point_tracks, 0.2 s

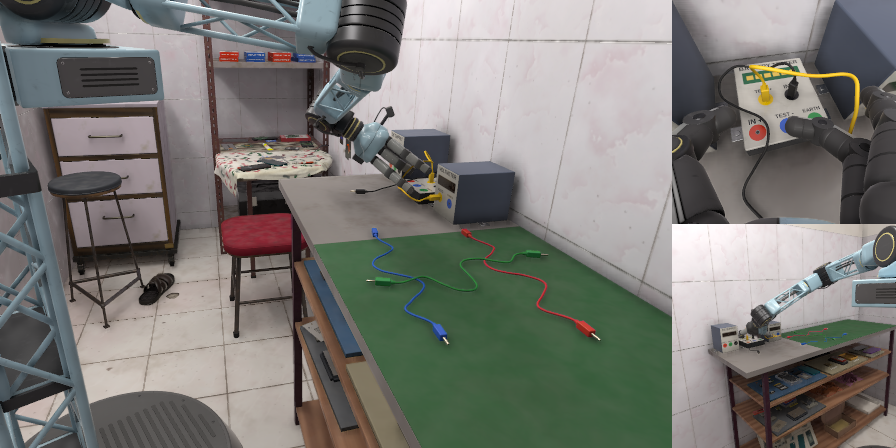R 204 -147 1236, 84 52 17, -3 35 -94, 53, tips 0 -65 170, 30 90 178, 0 11 159, -30 113 166. Camera 1242, 2 -93 -37
0: (374.5, 143.4, 1.216)
1: (409.7, 165.0, 1.270)
2: (413.1, 171.5, 1.202)
3: (0.000, -0.065, 0.170)
4: (0.030, 0.090, 0.178)
5: (0.000, 0.011, 0.159)
6: (-0.030, 0.113, 0.166)

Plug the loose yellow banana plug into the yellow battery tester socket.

0: (374.1, 143.0, 1.219)
1: (409.0, 164.1, 1.278)
2: (412.9, 171.5, 1.199)
3: (0.000, -0.078, 0.168)
